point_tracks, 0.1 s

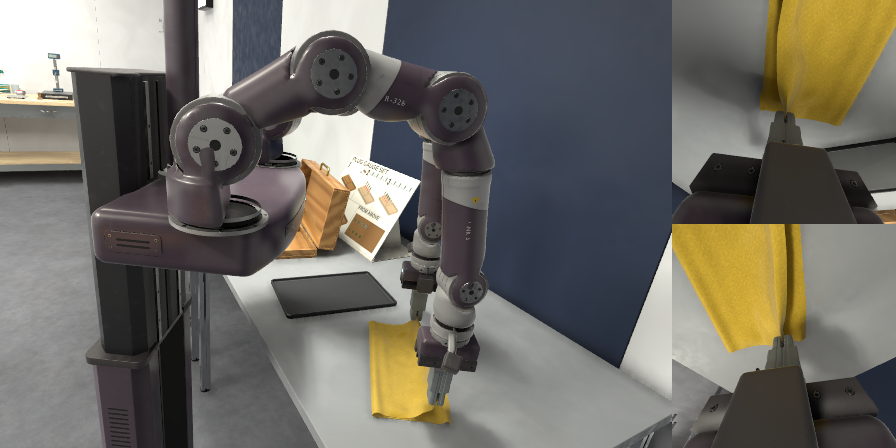R 176 300 740, -10 94 33, 99 11 -1, 3. L 189 211 992, -10 94 34, -99 -11 1, 3. Base. Camera 562, 9 -94 -34
0: (448.0, 335.8, 0.700)
1: (428.2, 392.9, 0.740)
2: (441.3, 394.4, 0.740)
10: (423.6, 266.4, 0.952)
11: (410.3, 311.8, 0.992)
12: (420.0, 312.9, 0.992)
base: (0.000, 0.000, 0.000)

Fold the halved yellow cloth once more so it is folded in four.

0: (457.3, 343.0, 0.703)
1: (436.7, 399.4, 0.744)
2: (451.4, 401.0, 0.743)
10: (430.7, 272.0, 0.955)
11: (416.7, 317.0, 0.996)
12: (427.5, 318.1, 0.996)
